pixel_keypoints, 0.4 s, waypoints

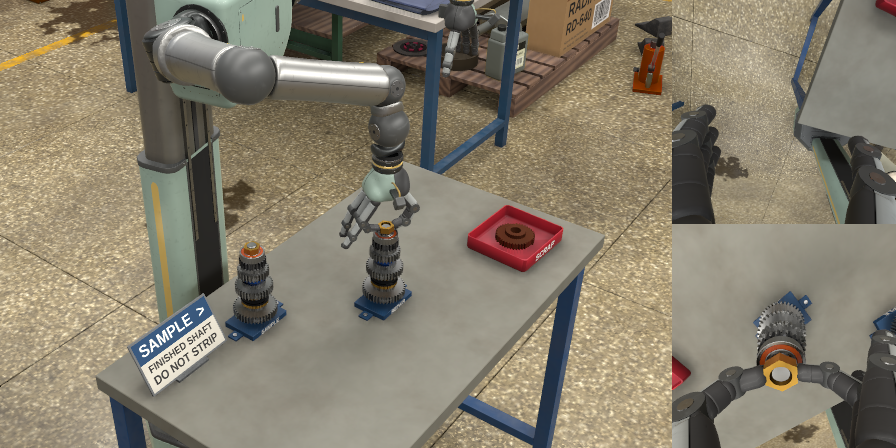R 97 12 1856, -1 83 56, -95 17 -27, 23, tips 0 -23 128, 23 89 140, 0 17 130, -23 78 145. L 298 -408 2295, -1 83 56, -43 51 -75, 126, tips 0 76 145, 23 -74 147, 0 -74 147, -23 -74 147. Base. Camera 2048, 0 -83 -56

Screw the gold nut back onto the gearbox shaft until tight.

R550432501554512495542505507t500513494i500500500m500477485r500500500 L623184500609270500628237500 B500500500
